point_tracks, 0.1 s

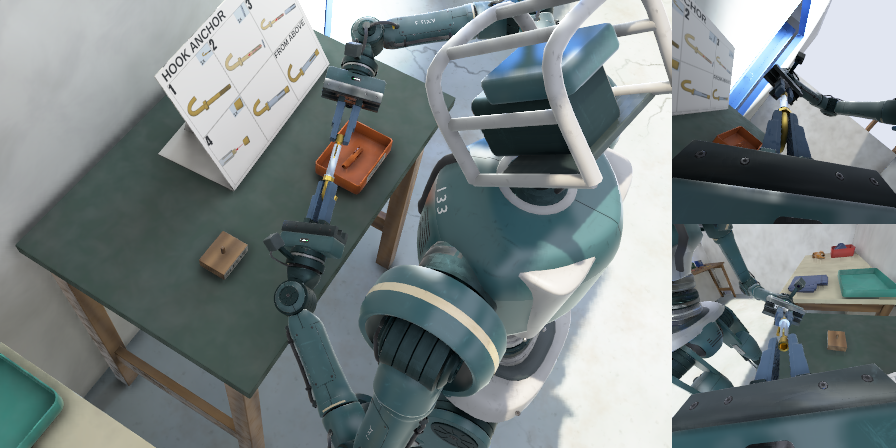R 8 -161 1297, -25 94 -25, -96 -26 -2, 14. L -17 -63 1273, 26 -93 25, 85 9 -52, 9. Base. Camera 2043, 6 -52 -85
0: (355.6, 77.2, 1.327)
1: (348.5, 137.5, 1.297)
2: (330.7, 132.6, 1.297)
10: (308.0, 251.0, 1.243)
11: (332.6, 188.7, 1.265)
12: (319.0, 187.6, 1.280)
base: (0.000, 0.000, 0.000)

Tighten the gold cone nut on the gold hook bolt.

0: (355.6, 77.2, 1.327)
1: (344.4, 135.3, 1.292)
2: (334.8, 134.7, 1.301)
10: (307.5, 250.7, 1.243)
11: (330.7, 189.2, 1.272)
12: (319.8, 186.4, 1.273)
